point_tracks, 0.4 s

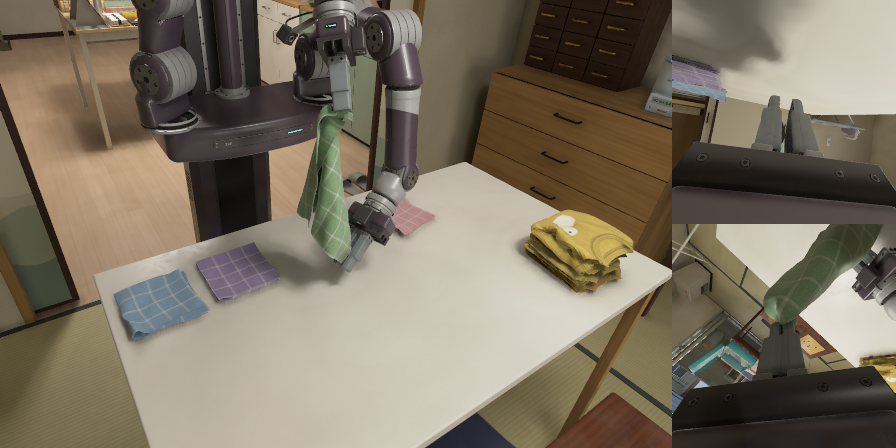R 10 -193 736, 9 100 2, 16 -3 99, 2. L 17 78 926, -53 83 -19, 77 38 -51, 12. Base. Camera 1420, 4 -83 -56
0: (334.7, 28.9, 0.734)
1: (340.1, 101.7, 0.725)
2: (342.2, 104.9, 0.747)
10: (373.8, 213.1, 0.949)
11: (349.7, 265.0, 0.918)
12: (337.2, 258.2, 0.934)
base: (0.000, 0.000, 0.000)

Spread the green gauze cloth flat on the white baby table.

0: (334.7, 28.9, 0.734)
1: (340.2, 101.9, 0.726)
2: (342.1, 104.7, 0.746)
10: (373.7, 213.2, 0.948)
11: (348.8, 264.7, 0.918)
12: (337.9, 258.7, 0.933)
